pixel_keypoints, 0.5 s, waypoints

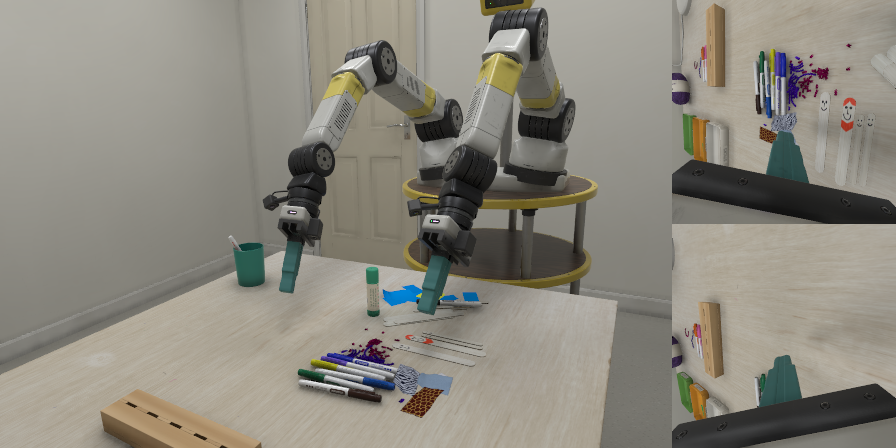R -93 118 903, -16 94 -29, 18 32 93, 0. L 152 136 789, -35 89 -28, 59 44 68, 0. Camera 424, -5 -97 -24

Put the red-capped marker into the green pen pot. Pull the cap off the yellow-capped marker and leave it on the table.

R472554423463650406468654406 L585578452566685438562679429
